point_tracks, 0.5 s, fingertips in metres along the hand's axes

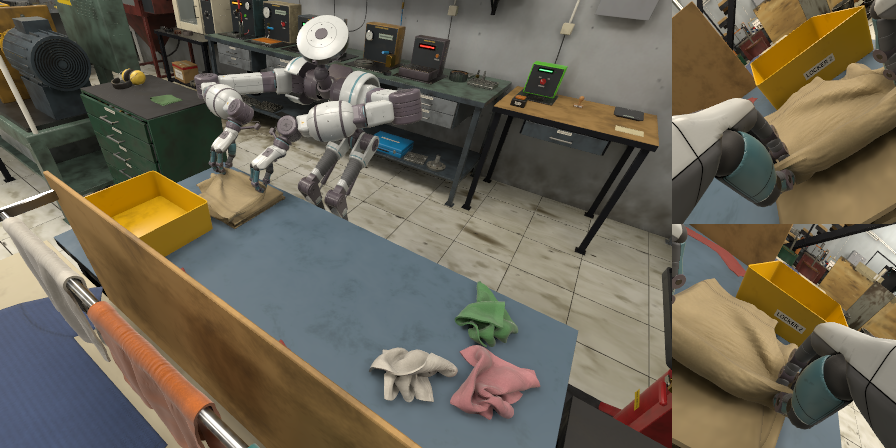R -474 -234 1491, -12 85 51, -55 37 -75, 1, tips 24 50 151, 30 72 154, 5 72 154. L -295 -150 1396, -13 84 52, 63 -34 70, 4, tips 23 -49 151, 29 -73 154, 6 -72 153. Base. Camera 825, 5 -79 -61
0: (222.7, 141.0, 1.429)
1: (225.9, 167.6, 1.499)
2: (222.0, 168.9, 1.483)
3 thumb: (0.024, 0.050, 0.151)
4 index: (0.030, 0.072, 0.154)
5 middle: (0.005, 0.072, 0.154)
10: (261.8, 157.2, 1.333)
11: (263.6, 184.6, 1.404)
12: (259.0, 186.2, 1.388)
13 thumb: (0.023, -0.049, 0.151)
14 index: (0.029, -0.073, 0.154)
15 middle: (0.006, -0.072, 0.153)
base: (0.000, 0.000, 0.000)

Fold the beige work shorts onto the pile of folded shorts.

0: (218.2, 130.5, 1.389)
1: (221.8, 158.3, 1.459)
2: (217.9, 159.5, 1.444)
3 thumb: (0.025, 0.071, 0.142)
4 index: (0.029, 0.054, 0.147)
5 middle: (0.006, 0.064, 0.150)
10: (258.0, 146.5, 1.293)
11: (259.8, 175.4, 1.363)
12: (255.8, 176.7, 1.349)
13 thumb: (0.024, -0.070, 0.142)
14 index: (0.029, -0.055, 0.147)
15 middle: (0.007, -0.066, 0.151)
